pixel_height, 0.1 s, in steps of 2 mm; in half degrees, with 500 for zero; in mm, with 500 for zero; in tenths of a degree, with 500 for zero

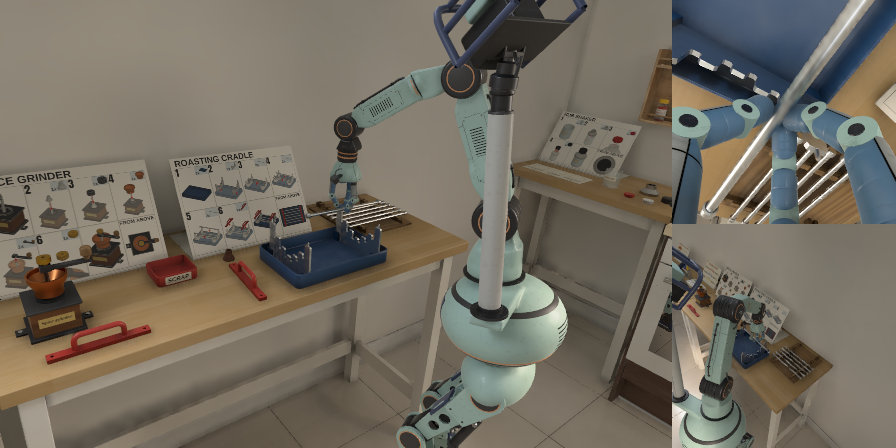R 59 552 1432, 0 100 1, -61 0 80, 6, tips 0 -17 146, 4 5 145, -9 5 144. Base. Camera 1604, 3 39 92, 100 -6 0

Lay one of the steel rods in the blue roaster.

R332217515499500501494t500507497i493494495m505496497 B500500500
